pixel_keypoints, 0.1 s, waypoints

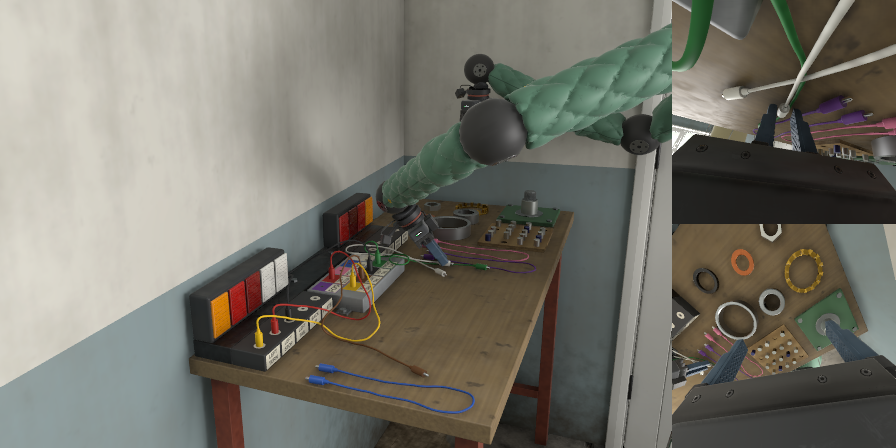R 428 -257 1962, 3 95 30, 74 -22 63, 110. L 272 88 1657, 62 76 20, 5 -29 95, 21. Camera 604, -3 -95 -30

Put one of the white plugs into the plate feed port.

R640313500626377500651368500 L577497499603548494605552505
